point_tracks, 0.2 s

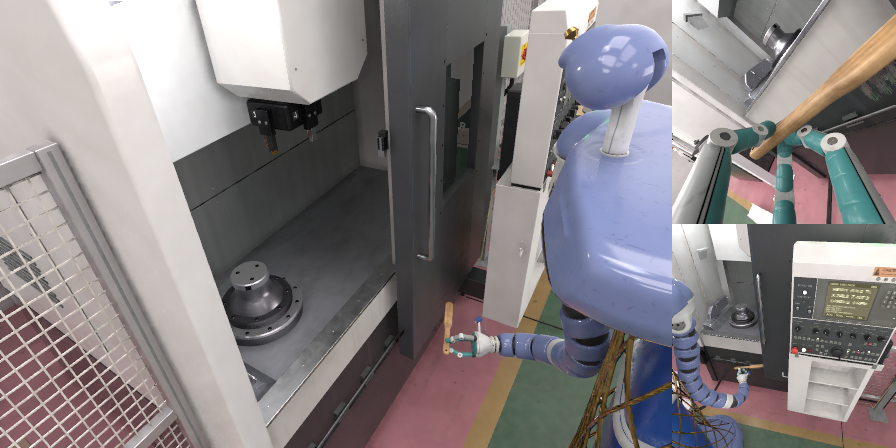R 417 444 1598, -99 0 11, 8 72 69, 6, tips 0 -19 146, 4 6 142, -6 4 146. Camera 2113, -11 -83 -55
0: (480.6, 343.4, 1.585)
1: (447.7, 340.7, 1.589)
2: (446.9, 344.4, 1.607)
3: (0.000, -0.019, 0.146)
4: (0.004, 0.006, 0.142)
5: (-0.006, 0.004, 0.146)

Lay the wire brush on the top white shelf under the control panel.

0: (498.6, 342.2, 1.595)
1: (465.3, 336.9, 1.610)
2: (464.6, 341.4, 1.630)
3: (-0.001, 0.005, 0.132)
4: (-0.009, -0.014, 0.127)
5: (0.016, -0.007, 0.131)
